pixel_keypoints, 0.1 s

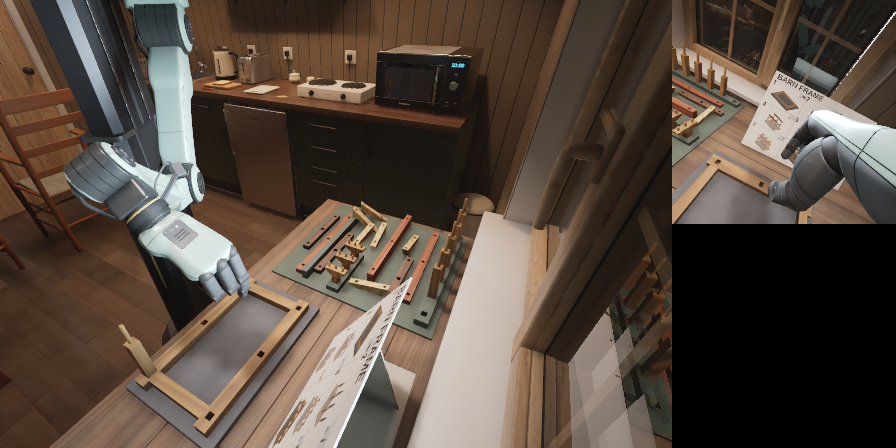R -196 109 579, 13 72 68, 86 26 -44, 25, tips 19 26 148, 20 87 150, 8 52 90, -14 48 79. Base. Camera 594, -2 -82 -57

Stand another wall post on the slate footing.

R399509524414573518429582523t500500500i500500500m500500500r500500500 B500500500
